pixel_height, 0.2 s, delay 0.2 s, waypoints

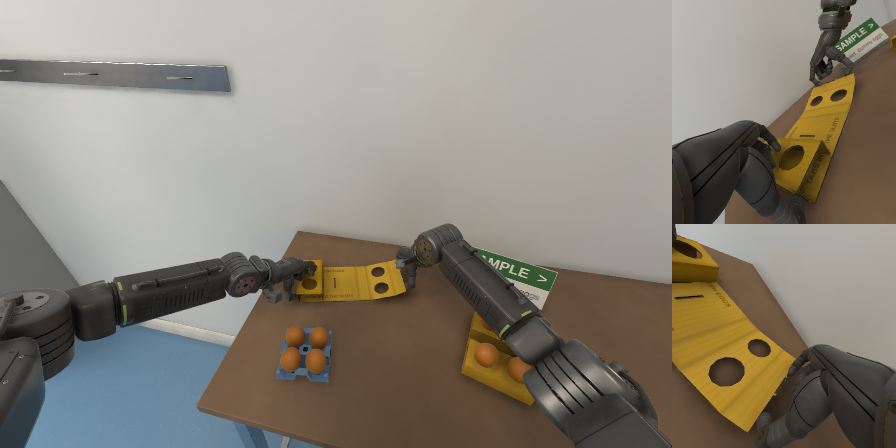R 177 544 530, 1 100 -4, -20 4 98, 39, tips 20 4 95, 11 74 97, 5 37 63, -8 33 55, -18 33 51. L -80 544 500, 31 94 14, -55 30 -78, 39, tips 12 -4 96, 12 -74 96, 5 -37 62, -8 -34 55, -18 -33 50. Base. Camera 570, 0 58 82, 100 0 0

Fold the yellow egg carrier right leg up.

R395275026499498500499t499500501i502500501m500500500r500500500l500500500 L304289011496500503498t501500500i500502503m500500500r500501500l501500500 B500500500
